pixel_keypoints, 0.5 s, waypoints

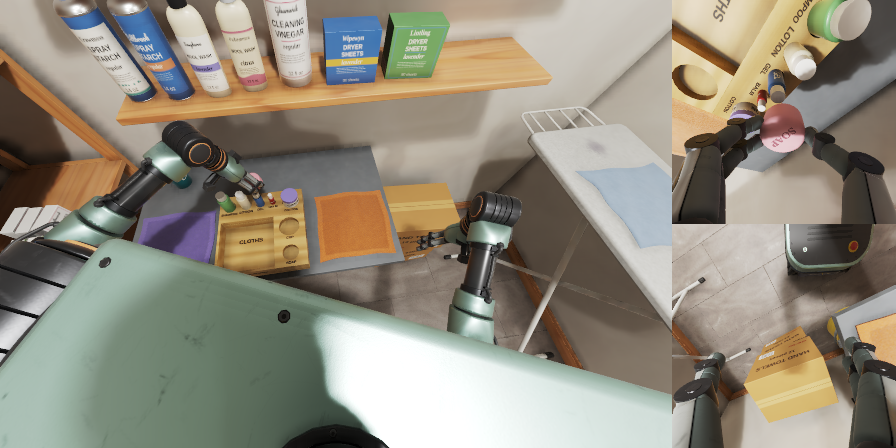R 329 79 675, 0 46 89, -96 -23 12, 126, tips 0 -75 146, 12 74 147, -12 74 147. L -262 -137 689, 17 11 98, -71 -67 20, 41, tips 0 29 145, 12 -29 146, -12 -29 146. Base. Camera 728, 0 -46 -89

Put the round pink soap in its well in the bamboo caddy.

R628512500i500500500m500500500 L425485469444500466446521454t500489498i500508498m500507499 B500500500
